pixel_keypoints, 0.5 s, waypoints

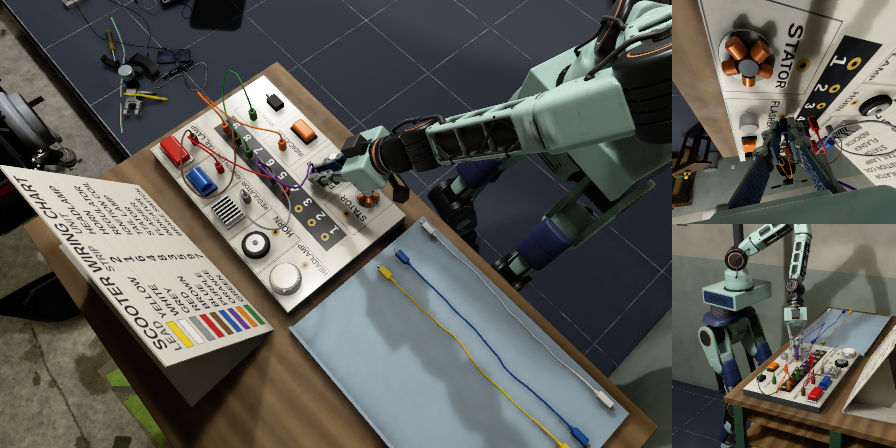R -30 -99 1008, -61 8 79, -40 83 -39, 13. Base. Camera 945, 1 -41 -91

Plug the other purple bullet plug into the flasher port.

R522414514485424511481436516 B500500500
